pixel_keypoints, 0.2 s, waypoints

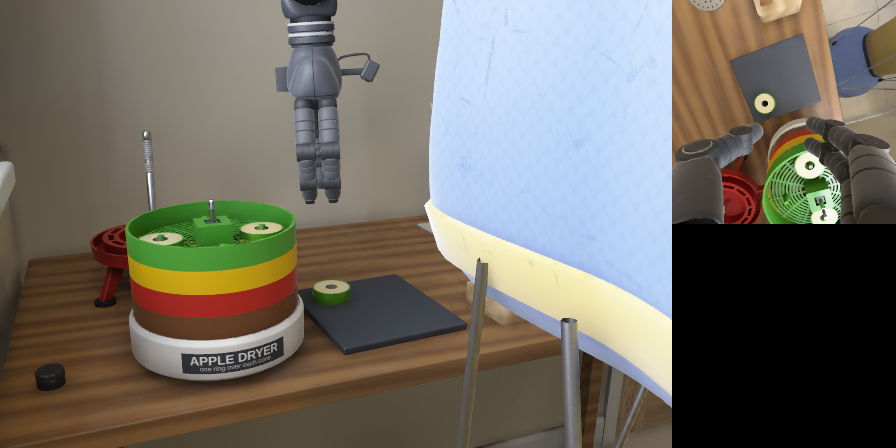R -21 -60 878, 6 96 28, 2 28 -96, 55, tips 0 -39 177, 15 38 178, -15 38 178. Base. Camera 400, 0 -96 -28

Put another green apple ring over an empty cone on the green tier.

R489340541498457536497476544t500500500i500500500m500499500 B500500500
